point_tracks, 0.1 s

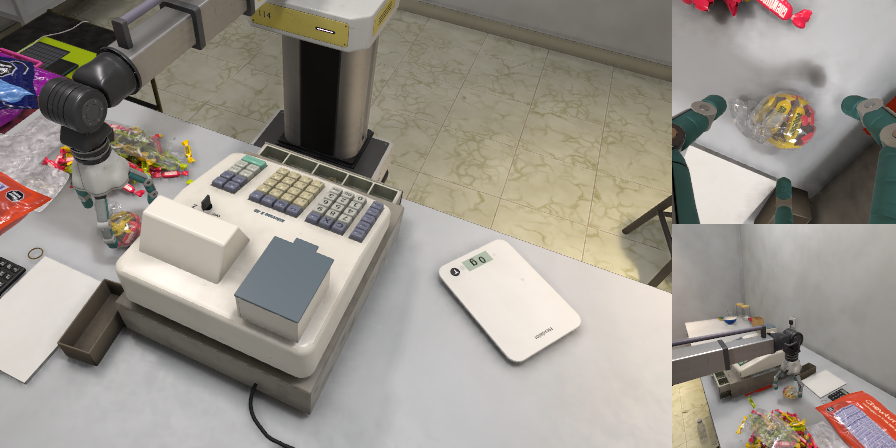R -407 -19 976, -5 65 76, 92 32 -21, 117, tips 0 -67 147, 58 34 146, -57 33 146. Camera 812, 5 -65 -76
0: (97.5, 165.6, 0.884)
1: (86.1, 201.0, 0.990)
2: (147.6, 224.5, 0.961)
3: (0.000, -0.067, 0.147)
4: (0.058, 0.034, 0.146)
5: (-0.057, 0.033, 0.146)

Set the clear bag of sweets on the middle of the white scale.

0: (102.2, 177.3, 0.905)
1: (90.5, 210.8, 1.011)
2: (150.9, 234.0, 0.982)
3: (0.000, -0.067, 0.146)
5: (-0.058, 0.033, 0.146)
